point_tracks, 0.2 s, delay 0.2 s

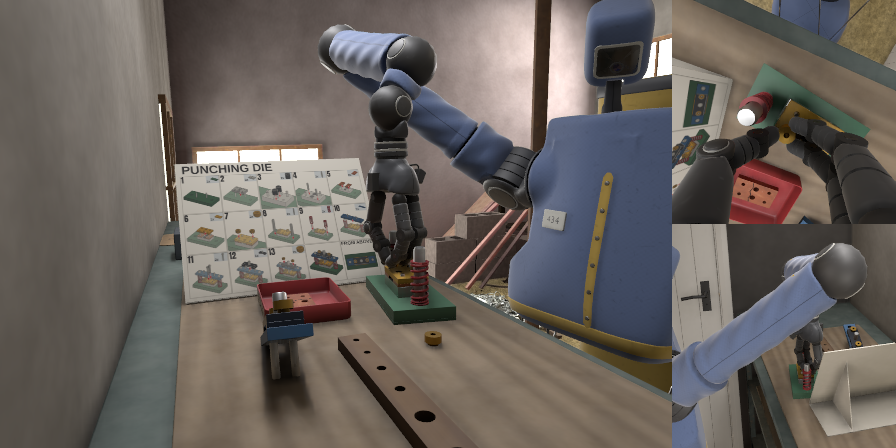R 103 57 854, 3 99 15, 58 10 -81, 9, tips 0 -17 175, 15 16 177, -15 14 177. Camera 281, -3 -99 -15
0: (390.3, 188.8, 0.837)
1: (385.8, 252.8, 0.866)
2: (396.5, 255.3, 0.843)
3: (0.000, -0.017, 0.175)
4: (0.015, 0.016, 0.177)
5: (-0.015, 0.014, 0.177)

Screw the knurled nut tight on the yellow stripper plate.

0: (390.6, 188.2, 0.837)
1: (386.3, 251.9, 0.868)
2: (396.9, 254.9, 0.840)
3: (0.000, -0.019, 0.176)
4: (0.015, 0.018, 0.178)
5: (-0.015, 0.017, 0.177)
